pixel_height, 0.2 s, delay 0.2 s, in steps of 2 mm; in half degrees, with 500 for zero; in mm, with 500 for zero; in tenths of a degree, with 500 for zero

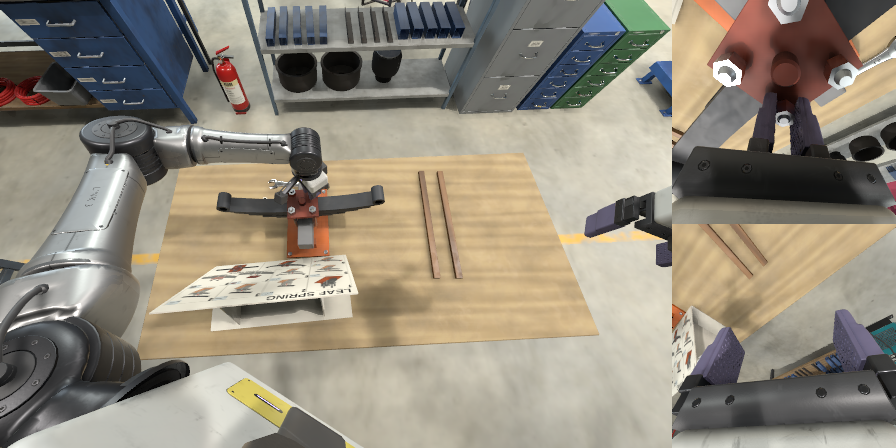R 463 358 120, 0 100 0, 89 0 -46, 94. L -69 606 351, 0 100 0, -63 0 78, 18. Base. Camera 1595, 0 93 38, 100 0 0

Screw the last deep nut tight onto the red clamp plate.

R631238618 L311189494500600500482 B500500500
